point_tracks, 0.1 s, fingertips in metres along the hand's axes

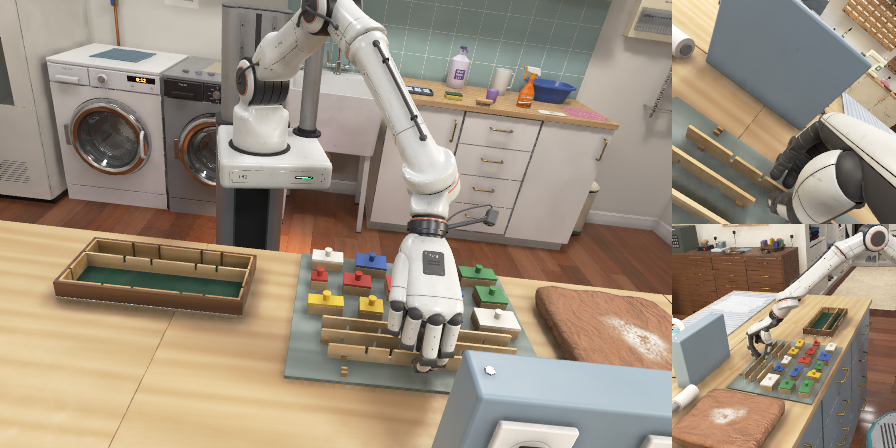R 147 212 776, -12 88 47, -1 47 -88, 13, tips 21 49 177, 34 84 178, 8 84 178, -14 57 94, -30 56 84. Base. Camera 579, 12 -87 -48
0: (439.7, 292.9, 0.720)
1: (422.1, 344.2, 0.791)
2: (425.2, 358.6, 0.762)
3 thumb: (0.021, 0.049, 0.177)
4 index: (0.034, 0.084, 0.178)
5 middle: (0.008, 0.084, 0.178)
6 ring: (-0.014, 0.057, 0.094)
7 little: (-0.030, 0.056, 0.084)
base: (0.000, 0.000, 0.000)

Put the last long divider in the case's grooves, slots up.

0: (439.8, 292.7, 0.720)
1: (422.3, 344.5, 0.790)
2: (425.3, 358.1, 0.762)
3 thumb: (0.022, 0.052, 0.177)
4 index: (0.034, 0.082, 0.178)
5 middle: (0.009, 0.081, 0.178)
7 little: (-0.030, 0.055, 0.083)
